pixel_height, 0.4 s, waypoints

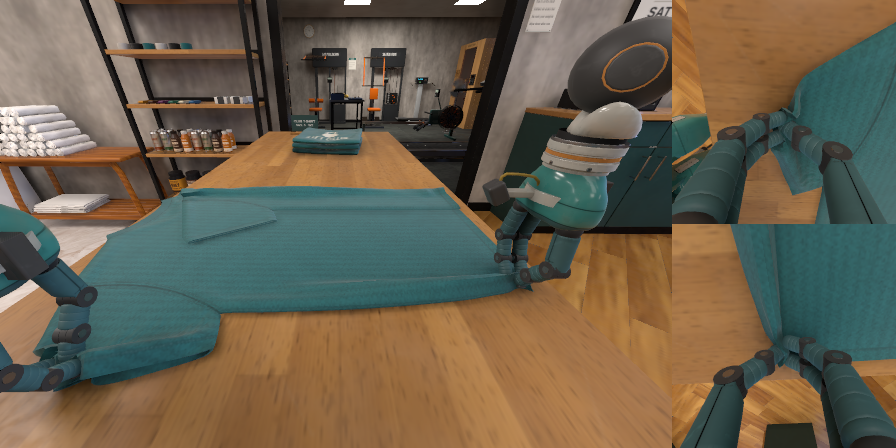R 252 223 253, -1 100 1, 1 -1 100, 0, tips 0 -8 146, 12 6 147, -12 7 147. L -252 217 130, -1 100 0, 0 0 100, 0, tips 0 6 146, 12 -6 147, -12 -6 147. Base. Head 0 30. Camera 243, 0 50 87, 100 0 0

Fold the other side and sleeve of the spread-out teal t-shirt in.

R520265030t500525486i500481490m500481490 L050332052t500475485i500519490m500517492 E501500
